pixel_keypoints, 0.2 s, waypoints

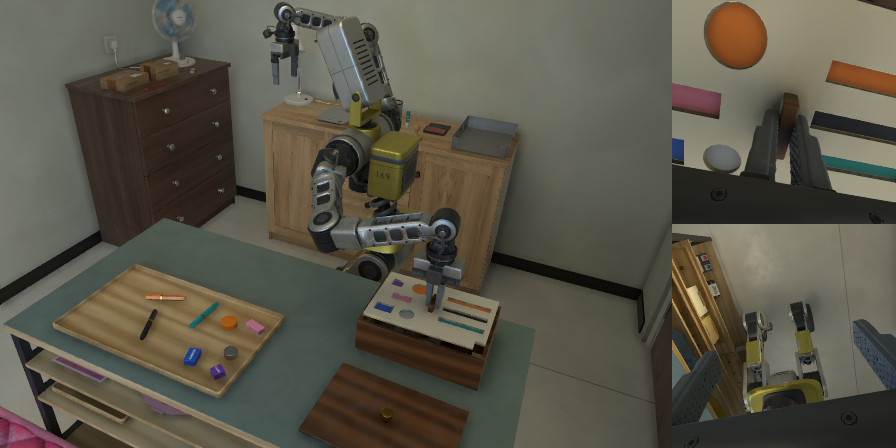R -176 -511 1820, -4 86 51, 44 -45 78, 110. L 232 184 1246, -3 87 49, 90 23 -36, 11. Base. Camera 1747, 4 -86 -51

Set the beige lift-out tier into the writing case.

R448226500 L602552502599617503592614500
